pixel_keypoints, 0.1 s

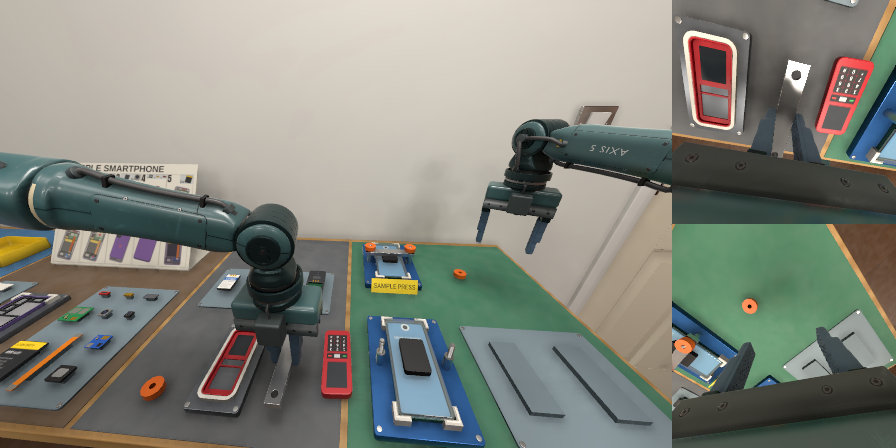R 362 37 483, 1 91 42, 82 23 -52, 78. L -77 201 348, 0 90 43, 100 4 -9, 21. Base. Camera 1207, 0 -90 -43

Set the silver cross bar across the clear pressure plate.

R684443499 L441592483456684487443683483
